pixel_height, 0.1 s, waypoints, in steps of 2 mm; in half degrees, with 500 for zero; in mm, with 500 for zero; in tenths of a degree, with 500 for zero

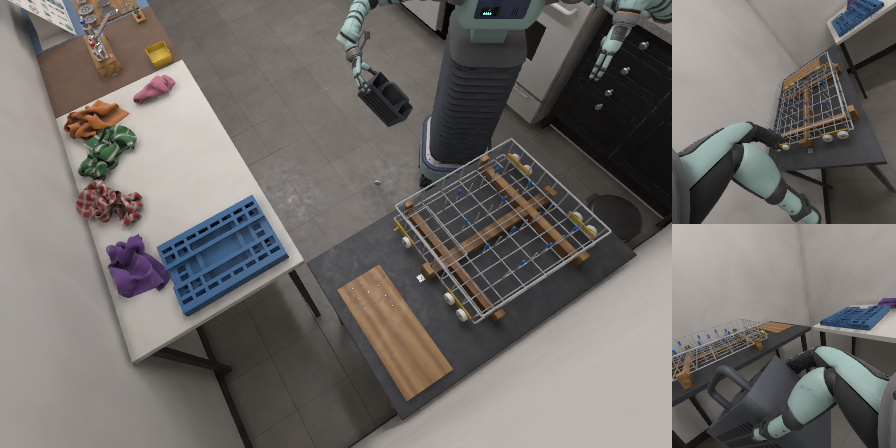R 42 1068 1137, 74 55 -40, -48 1 -88, 71, tips 12 -2 105, 20 84 106, 5 79 106. L 711 876 935, 0 100 0, 39 0 92, 81, tips 12 10 103, 20 -89 104, 5 -89 105. Base. Camera 2101, -9 89 44, 100 10 0

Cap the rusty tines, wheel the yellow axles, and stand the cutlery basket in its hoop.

R369096476509501515486t503536499i499488503m501483498 L596064612500500501500t499499500i500501500m500500500 B500500500
